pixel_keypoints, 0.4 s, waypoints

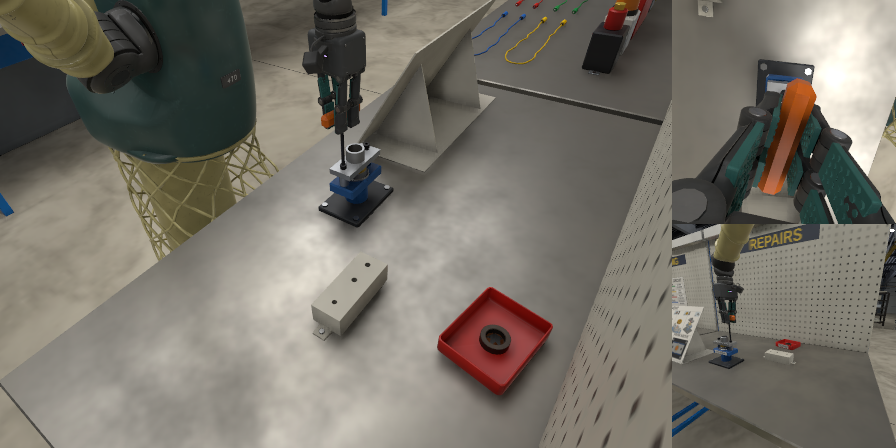R 9 -187 771, 6 74 67, -68 -46 57, 16. Base. Camera 1458, -6 -74 -67

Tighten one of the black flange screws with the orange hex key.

R500240503503346506505338498 B500500500
